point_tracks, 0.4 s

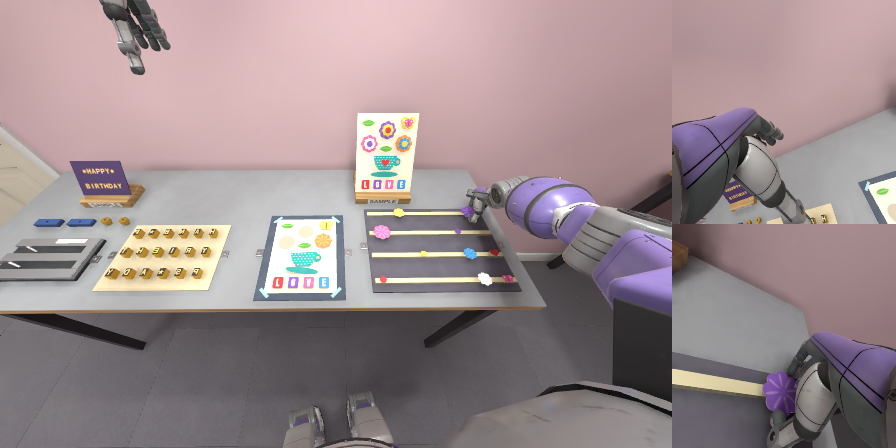R 464 -39 778, 0 62 78, 37 -73 58, 34, tips 15 13 111, 15 80 112, 7 43 74, -10 40 66. L -285 -263 341, 0 62 78, 20 77 -61, 96, tips 15 12 123, 21 -106 124, 4 -106 125, -13 -107 122. Base. Head -11 52. Camera 596, 0 -62 -78
0: (487.2, 185.6, 0.684)
1: (468.4, 217.1, 0.762)
2: (468.9, 206.3, 0.793)
3: (0.015, 0.013, 0.111)
4: (0.015, 0.080, 0.112)
5: (0.007, 0.043, 0.074)
6: (-0.010, 0.040, 0.066)
10: (76.5, -82.5, 0.247)
11: (134.7, 63.3, 0.306)
12: (158.7, 40.2, 0.377)
13: (0.015, 0.012, 0.123)
14: (0.021, -0.106, 0.124)
15: (0.004, -0.106, 0.125)
16: (-0.013, -0.107, 0.122)
base: (0.000, 0.000, 0.000)
head: (-0.198, 0.899)

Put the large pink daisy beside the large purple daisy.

0: (487.1, 186.0, 0.684)
1: (468.4, 217.0, 0.764)
2: (468.9, 207.1, 0.793)
3: (0.016, 0.017, 0.110)
4: (0.016, 0.076, 0.109)
5: (0.007, 0.043, 0.072)
6: (-0.010, 0.040, 0.065)
10: (76.3, -82.7, 0.247)
11: (134.6, 63.3, 0.306)
12: (158.7, 40.2, 0.376)
